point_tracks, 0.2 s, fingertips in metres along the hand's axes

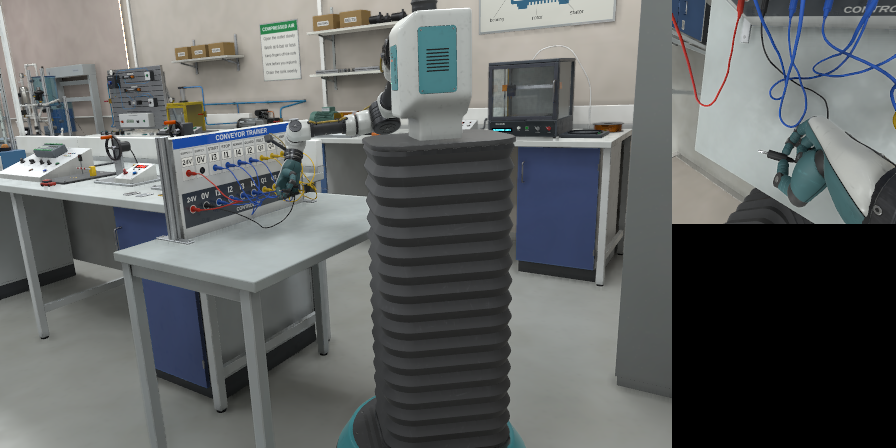R -153 -99 1828, 26 58 -77, -49 77 41, 1, tips 18 35 105, 19 57 107, 6 45 63, -10 43 56, -22 42 51. Base. Camera 1256, -6 -97 -25
0: (281.1, 173.6, 1.921)
1: (289.5, 189.9, 1.824)
2: (286.6, 195.0, 1.832)
3 thumb: (0.018, 0.035, 0.105)
4 index: (0.019, 0.057, 0.107)
5 middle: (0.006, 0.045, 0.063)
6 ring: (-0.010, 0.043, 0.056)
7 little: (-0.022, 0.042, 0.051)
base: (0.000, 0.000, 0.000)

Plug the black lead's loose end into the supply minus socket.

0: (280.0, 173.2, 1.922)
1: (283.1, 189.6, 1.820)
2: (281.0, 194.6, 1.830)
3 thumb: (0.018, 0.040, 0.103)
4 index: (0.020, 0.052, 0.105)
5 middle: (0.006, 0.046, 0.063)
6 ring: (-0.011, 0.043, 0.056)
